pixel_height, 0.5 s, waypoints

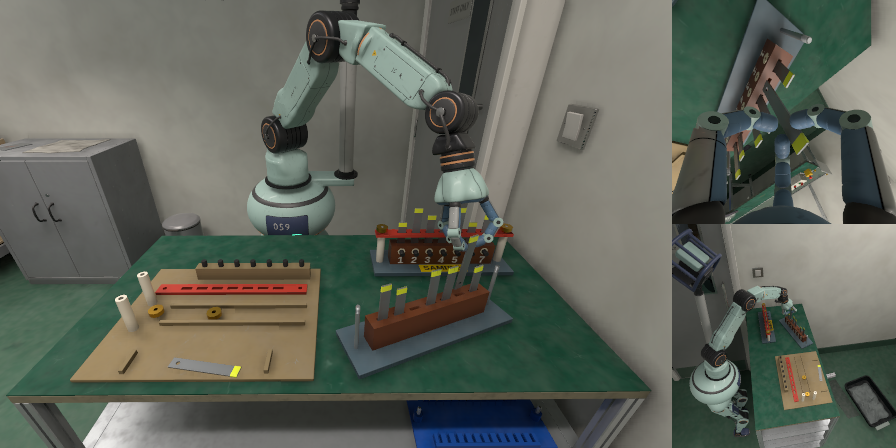R 251 316 498, 17 92 -35, 36 -39 -85, 19, tips 0 -16 131, 16 6 132, -17 7 132. Base. Camera 493, 0 47 88, 100 0 0

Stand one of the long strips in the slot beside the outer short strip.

R465249173493510498485t500499500i494499497m506499497 B500500500
